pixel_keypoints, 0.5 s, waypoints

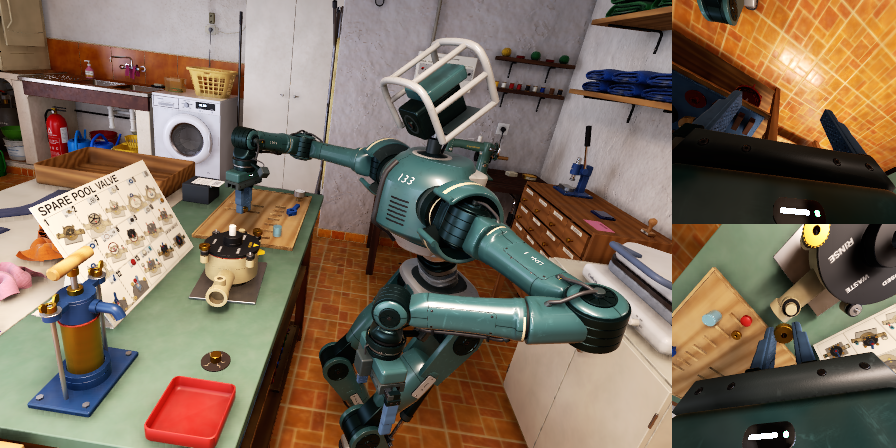R -277 -49 1217, -11 92 39, -45 30 -84, 23. L 69 330 758, -12 92 38, 27 40 -88, 110. Base. Camera 1437, 12 -92 -38

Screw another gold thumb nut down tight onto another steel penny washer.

R388425438387482437388489443 L546685500549805500525723500 B500499500
